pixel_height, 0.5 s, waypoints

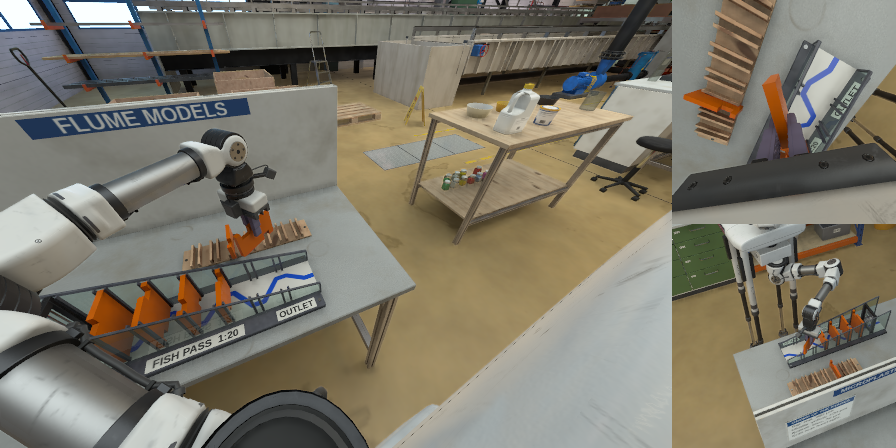R -217 408 430, 1 100 1, 88 0 -47, 11. Base. Camera 591, 0 67 74, 100 0 0

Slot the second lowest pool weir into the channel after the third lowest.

R243250177499408499489
